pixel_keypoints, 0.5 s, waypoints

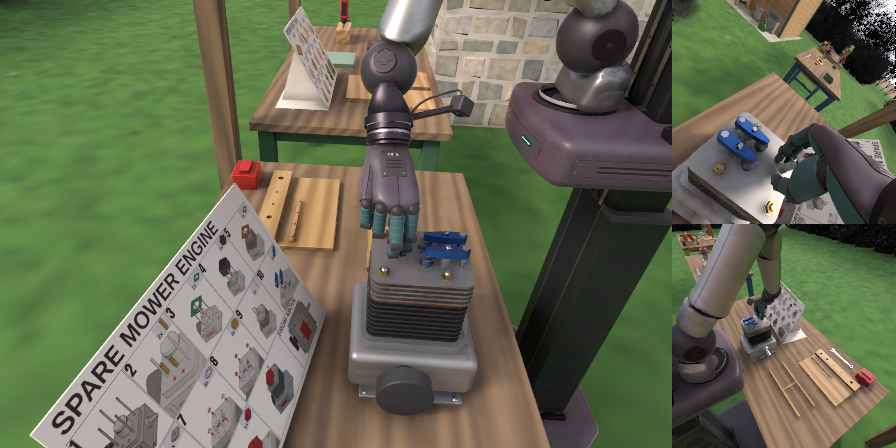R 85 26 633, -2 81 59, 3 59 -81, 14, tips 16 31 124, 24 60 125, 6 61 125, -10 40 63, -21 39 57. Base. Camera 628, 3 -81 -59

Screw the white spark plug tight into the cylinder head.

R568415501564523485552528517t500519493i498490497m499492497r500500496l500500496
